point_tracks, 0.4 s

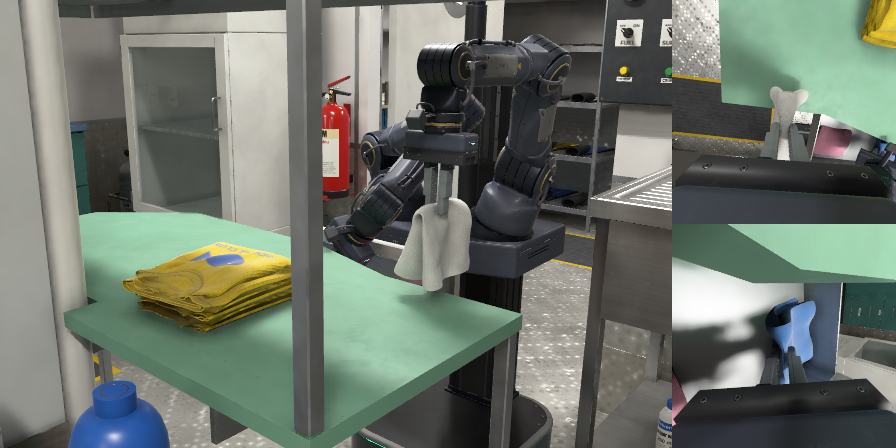R -18 97 1548, -49 60 63, -55 -78 31, 10. L 164 -29 1124, -3 97 22, -77 -16 62, 12. Base. Camera 1267, 0 -97 -26
0: (354.2, 234.6, 1.473)
1: (330.5, 271.6, 1.544)
2: (323.1, 260.8, 1.553)
10: (440.3, 131.1, 1.098)
11: (427.2, 203.7, 1.134)
12: (444.3, 206.6, 1.114)
base: (0.000, 0.000, 0.000)

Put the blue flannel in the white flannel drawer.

0: (360.9, 239.1, 1.462)
1: (336.0, 275.1, 1.534)
2: (329.8, 265.9, 1.542)
10: (440.2, 131.0, 1.098)
11: (428.7, 203.9, 1.133)
12: (442.6, 206.3, 1.116)
